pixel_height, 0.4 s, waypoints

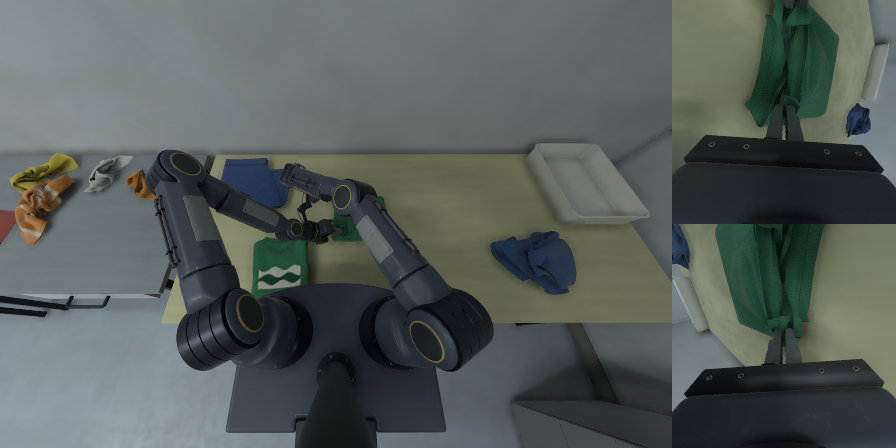R 4 772 517, 72 70 0, -70 72 -4, 4. L 7 772 375, 68 66 31, 69 -72 4, 4. Base. Head 0 62. Camera 813, 0 88 47, 100 0 0

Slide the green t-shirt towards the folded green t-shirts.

R335199042500500500518 L336230042500500500518 B500500500 E500500
